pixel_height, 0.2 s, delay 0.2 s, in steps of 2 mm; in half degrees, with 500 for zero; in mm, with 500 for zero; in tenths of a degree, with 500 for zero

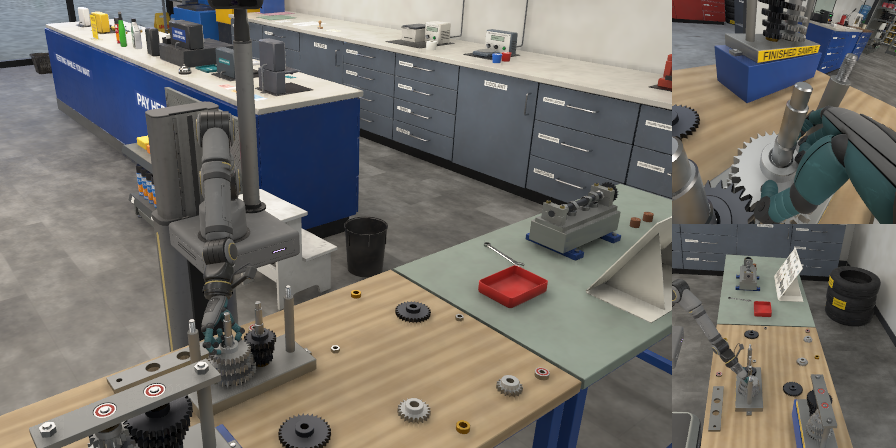R -227 815 1149, 44 85 -29, -55 0 -83, 31, tips 13 9 91, 14 69 91, 5 36 57. Base. Camera 1733, 0 41 91, 100 0 0

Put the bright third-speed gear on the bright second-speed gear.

R225341466500500500499t499500500i500501500m500500505 B500500500
